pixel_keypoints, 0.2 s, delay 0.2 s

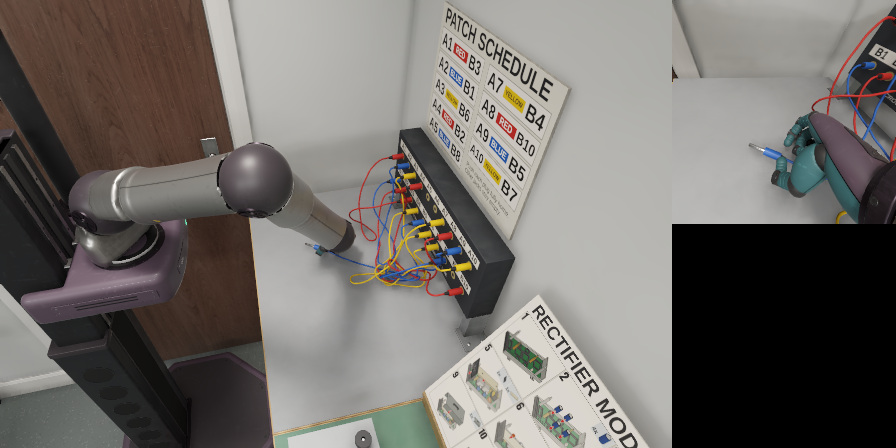R -32 59 1118, -34 55 76, 43 -63 65, 8, tips 18 30 107, 18 64 108, 7 43 74, -10 40 66, -21 39 59. Base. Camera 836, -1 -73 -69

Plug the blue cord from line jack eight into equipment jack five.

R498503521483542522486535517t500500500i500500500m500500500r500500500l500500500 B500500500
